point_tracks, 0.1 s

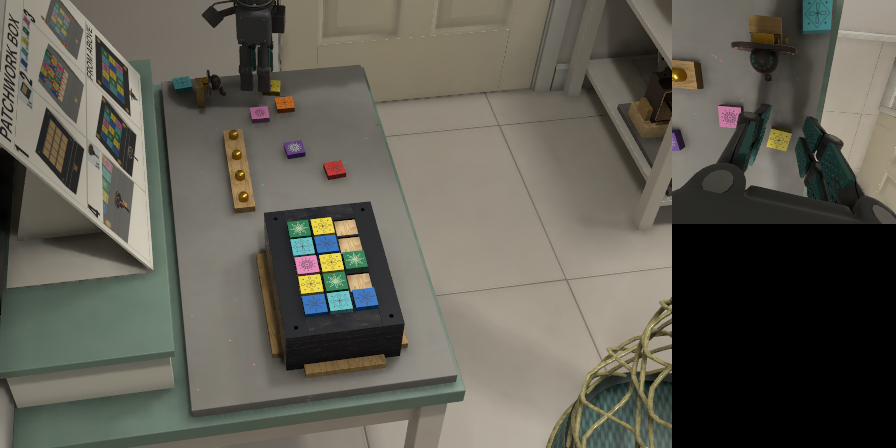R -137 -263 1672, -4 68 73, 3 -73 68, 44. Camera 1916, 3 -68 -74
0: (254.2, 12.8, 1.584)
1: (254.2, 82.6, 1.650)
2: (257.5, 59.6, 1.694)

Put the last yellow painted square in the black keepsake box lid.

0: (254.3, 14.6, 1.586)
1: (254.3, 84.2, 1.652)
2: (257.4, 61.1, 1.696)
